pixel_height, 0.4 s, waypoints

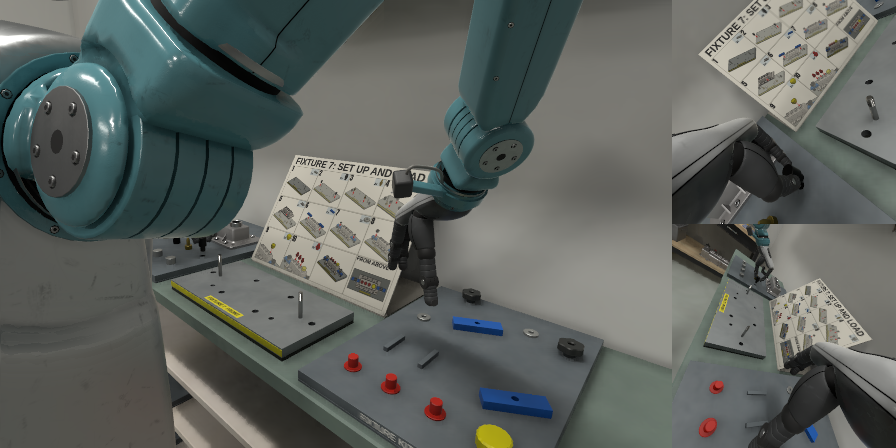R 110 200 489, 0 100 0, -21 0 98, 96, tips 15 -12 123, 21 106 124, 4 106 125. L -316 285 908, 0 100 0, -84 0 -54, 5, tips 15 -32 124, 16 -60 125, 7 -44 68. Base. Camera 355, 1 25 97, 100 -4 0

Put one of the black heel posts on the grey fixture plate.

R411277155 L212230106500500500495t501487496i502512496m500500496 B500500500
